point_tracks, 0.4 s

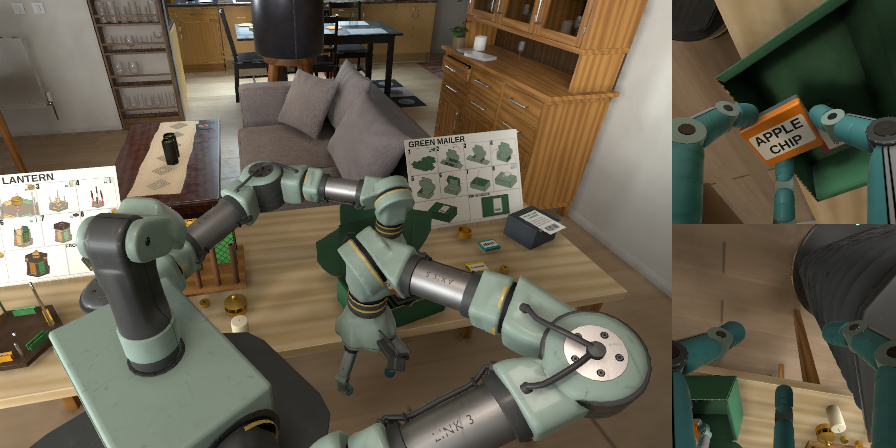R 46 247 723, -1 83 56, -100 -5 6, 73, tips 0 -45 146, 38 22 146, -39 22 147. L 111 141 1009, -2 83 55, -40 -51 76, 49, tips 0 32 146, 28 -16 146, -29 -16 146. Base. Camera 1605, 1 -83 -56
0: (365.2, 317.9, 0.656)
1: (389.0, 369.5, 0.720)
2: (334.6, 365.5, 0.725)
3: (0.000, -0.045, 0.146)
4: (0.038, 0.022, 0.146)
5: (-0.039, 0.022, 0.147)
10: (386.2, 241.5, 0.943)
11: (374.9, 273.5, 1.035)
12: (388.8, 291.5, 0.983)
13: (0.000, 0.032, 0.146)
14: (0.028, -0.016, 0.146)
15: (-0.029, -0.016, 0.146)
base: (0.000, 0.000, 0.000)

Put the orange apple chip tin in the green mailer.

0: (364.6, 317.8, 0.656)
1: (388.7, 369.4, 0.719)
2: (333.9, 365.5, 0.725)
3: (0.000, -0.044, 0.146)
10: (388.7, 240.8, 0.947)
11: (378.9, 274.4, 1.034)
12: (390.0, 288.4, 0.993)
13: (0.000, 0.026, 0.144)
14: (0.018, -0.011, 0.142)
15: (-0.018, -0.012, 0.143)
